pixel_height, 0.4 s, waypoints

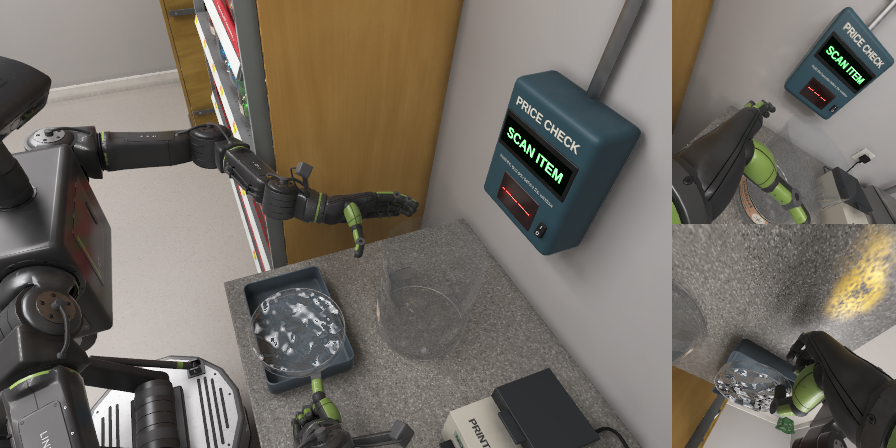R -32 757 349, -25 23 94, 6 97 -22, 26, tips 16 18 106, 16 75 107, 6 44 74, -10 40 66, -21 39 59. L 105 628 593, 71 26 -66, -68 1 -73, 96, tips 15 36 106, 21 -130 107, 4 -130 108, -12 -131 105, -31 -125 83. Camera 835, 0 71 70, 100 0 0

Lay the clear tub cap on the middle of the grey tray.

R318385125500500500511t500492507i499508508m500500499r500500500l500500500 L384220237500489500500t500500500i500501500m500500500r500501500l500500501
